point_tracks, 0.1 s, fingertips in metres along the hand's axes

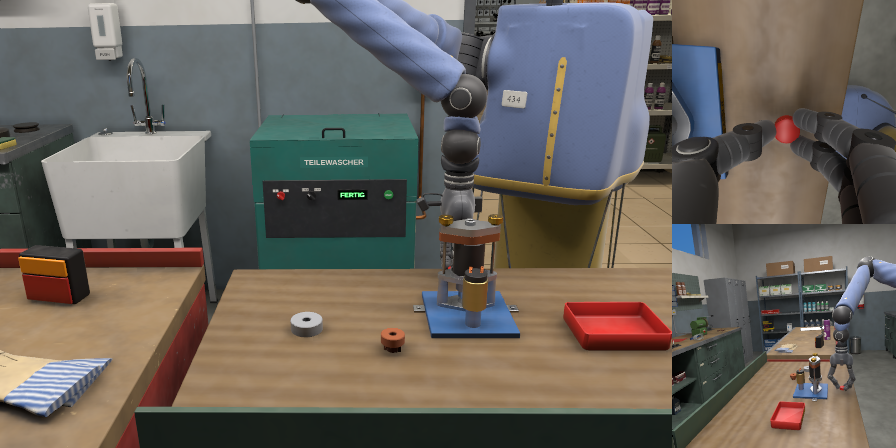R 256 89 1314, 2 94 33, 3 -34 94, 15, tips 0 -19 176, 15 18 178, -15 18 178. Base. Camera 578, -2 -94 -34
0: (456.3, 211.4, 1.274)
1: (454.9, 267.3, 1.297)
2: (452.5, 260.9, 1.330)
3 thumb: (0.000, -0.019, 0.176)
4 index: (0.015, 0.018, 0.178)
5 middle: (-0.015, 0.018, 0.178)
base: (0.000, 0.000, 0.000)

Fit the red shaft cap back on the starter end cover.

0: (457.3, 195.1, 1.261)
1: (455.2, 250.5, 1.292)
2: (453.8, 246.9, 1.311)
3 thumb: (0.000, -0.003, 0.169)
4 index: (0.015, 0.006, 0.173)
5 middle: (-0.015, 0.006, 0.174)
